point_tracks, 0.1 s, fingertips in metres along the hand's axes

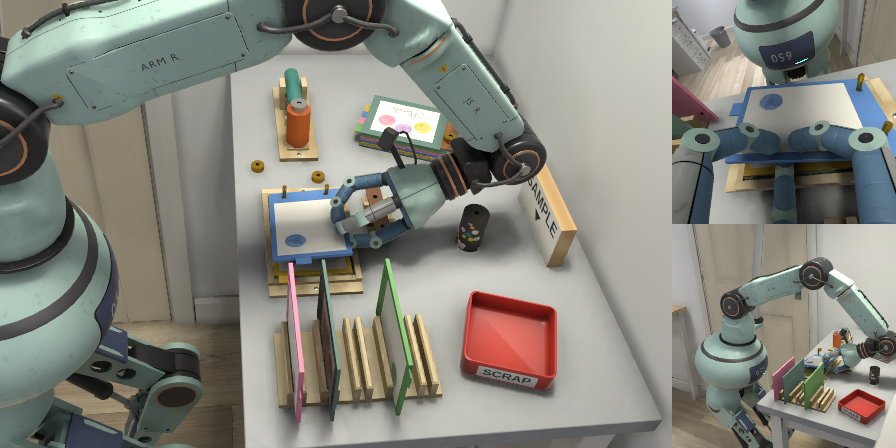R 1 8 992, -90 42 12, 11 -6 99, 7, tips 0 -12 132, 12 6 133, -8 5 147. Base. Camera 1558, 7 -69 -72
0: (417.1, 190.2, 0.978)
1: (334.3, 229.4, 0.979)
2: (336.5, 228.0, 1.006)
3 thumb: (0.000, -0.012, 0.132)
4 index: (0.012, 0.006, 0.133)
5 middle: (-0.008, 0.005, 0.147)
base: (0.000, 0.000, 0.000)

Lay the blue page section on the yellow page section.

0: (417.5, 190.2, 0.978)
1: (334.8, 229.3, 0.980)
2: (336.8, 228.0, 1.005)
4 index: (0.011, 0.006, 0.133)
5 middle: (-0.008, 0.006, 0.144)
